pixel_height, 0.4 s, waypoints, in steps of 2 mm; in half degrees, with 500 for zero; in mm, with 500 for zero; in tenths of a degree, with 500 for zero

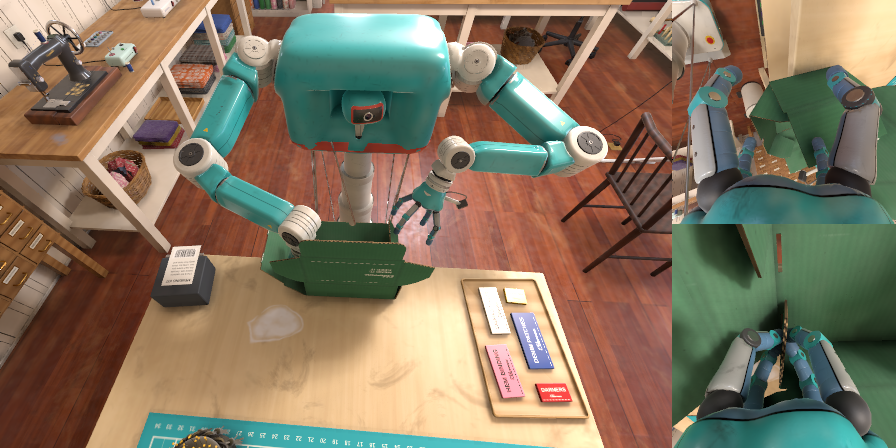R -87 733 368, 0 100 0, 64 0 -77, 0, tips 0 -7 122, 7 0 123, 0 6 121, -9 0 122. L 186 676 477, -36 88 -31, 62 -2 -78, 112, tips 0 63 124, 62 0 124, 0 -62 124, -64 0 124. Base. Camera 1683, -2 81 58, 100 2 0

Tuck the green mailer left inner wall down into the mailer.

R309274469504499500500t500527477i461500458m500464462r539500461 L404225500484497489514t500510499i511500499m500489499r477500492 B500500500
